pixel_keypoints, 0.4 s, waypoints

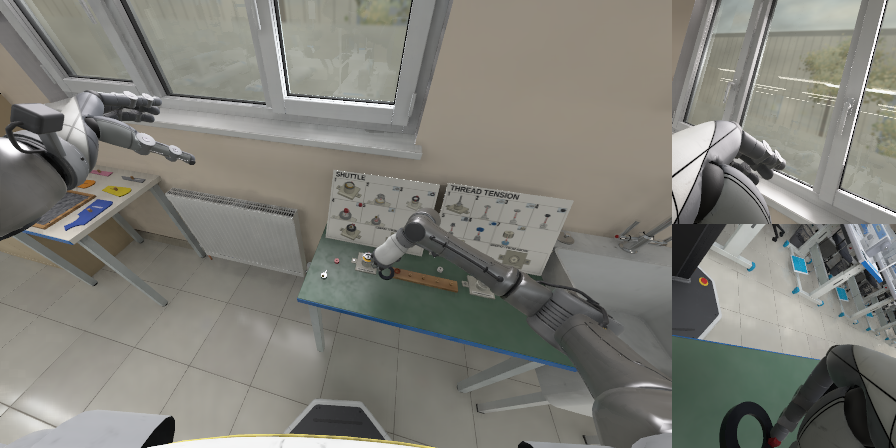R 158 147 780, -4 43 90, -84 47 -27, 4, tips 16 33 134, 18 59 136, 7 47 72, -11 45 64. L -281 -159 377, 48 -21 85, 63 76 -16, 104, tips 9 10 133, 25 -112 135, 6 -113 135, -11 -113 131. Base. Camera 1556, 0 -69 -72

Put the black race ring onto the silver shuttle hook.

R545524554540543543536543549t501509498i501491497m500501499r500500500 L225336501352397501315321500 B500500500
